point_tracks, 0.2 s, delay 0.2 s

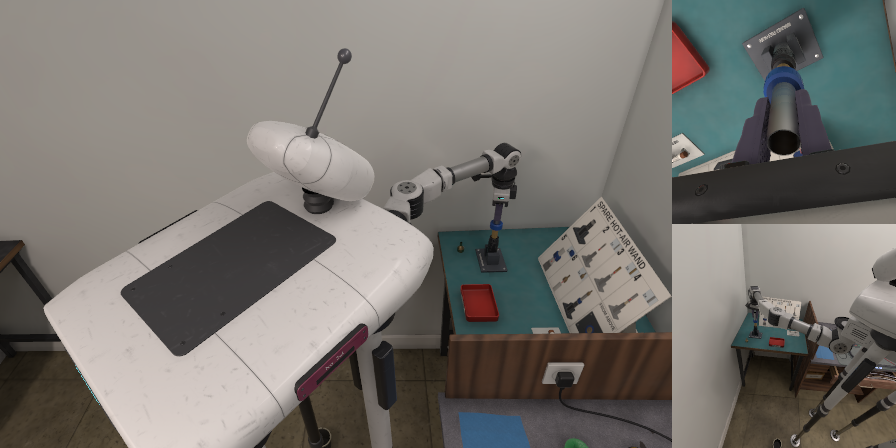R 540 -31 1474, 11 78 61, 31 -61 73, 22. Base. Camera 1154, -11 -78 -62
0: (501.3, 183.5, 1.401)
1: (496.6, 217.4, 1.459)
2: (497.1, 209.9, 1.490)
base: (0.000, 0.000, 0.000)

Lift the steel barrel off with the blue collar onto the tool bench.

0: (508.0, 177.2, 1.355)
1: (502.3, 210.3, 1.422)
2: (504.0, 206.8, 1.435)
